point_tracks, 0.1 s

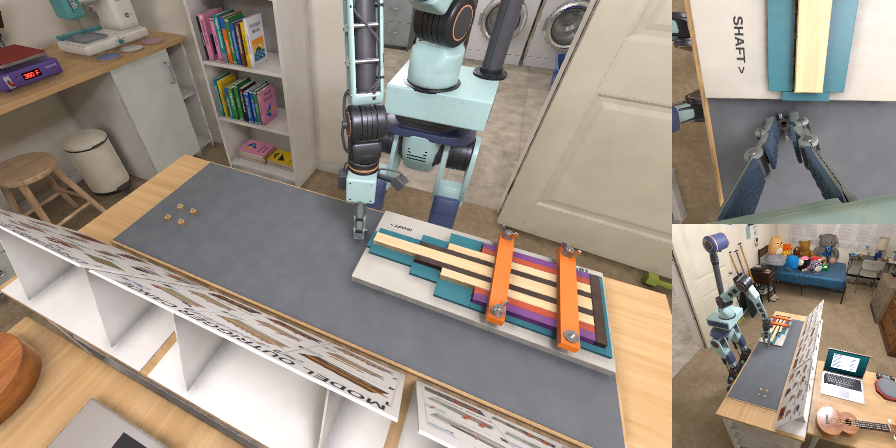R 58 11 806, 1 71 71, -15 70 -70, 16. Base. Camera 610, -1 -71 -71
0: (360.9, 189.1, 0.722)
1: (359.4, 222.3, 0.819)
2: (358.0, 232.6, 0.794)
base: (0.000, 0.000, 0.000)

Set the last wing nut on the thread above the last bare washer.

0: (361.1, 186.6, 0.717)
1: (359.2, 222.5, 0.808)
2: (358.4, 228.3, 0.794)
